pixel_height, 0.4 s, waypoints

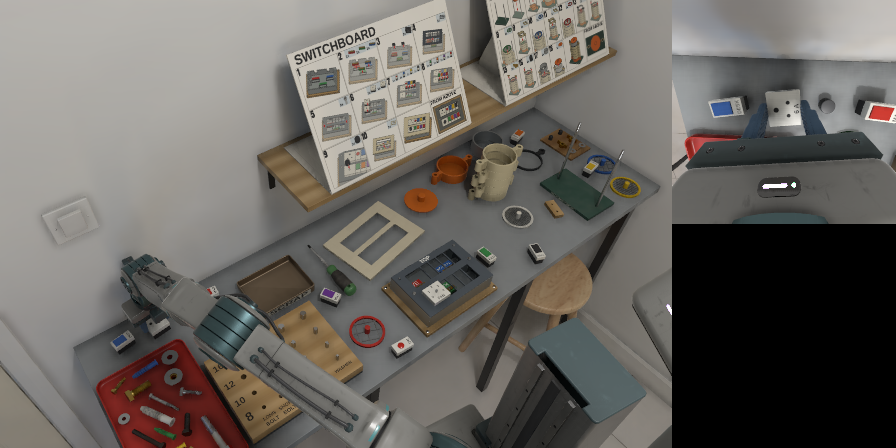R -425 1145 739, -15 98 15, 73 1 68, 46. Base. Camera 1182, 0 74 68, 100 0 0

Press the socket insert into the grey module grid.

R153314059500501500490 B500500500
